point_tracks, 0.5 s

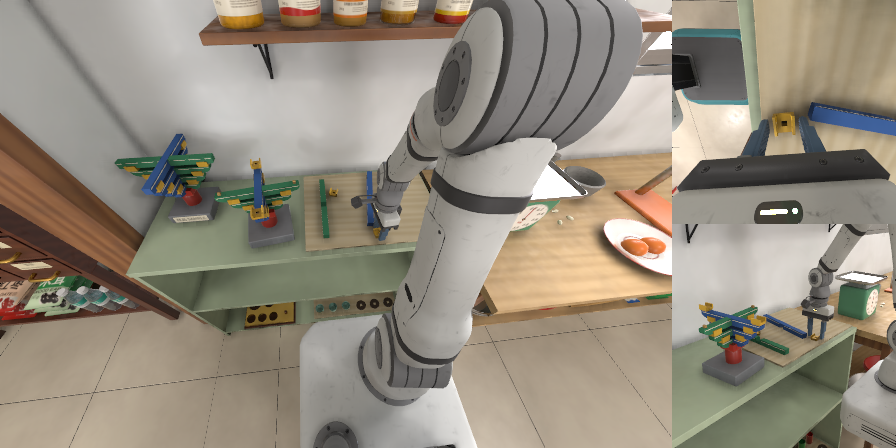R 140 22 722, 0 62 79, -21 -77 60, 42. Base. Camera 610, 0 -62 -78
0: (385.1, 204.5, 0.627)
1: (381.7, 237.6, 0.703)
2: (375.5, 222.4, 0.741)
base: (0.000, 0.000, 0.000)

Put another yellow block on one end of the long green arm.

0: (385.0, 205.0, 0.629)
1: (379.6, 233.0, 0.717)
2: (377.3, 227.6, 0.730)
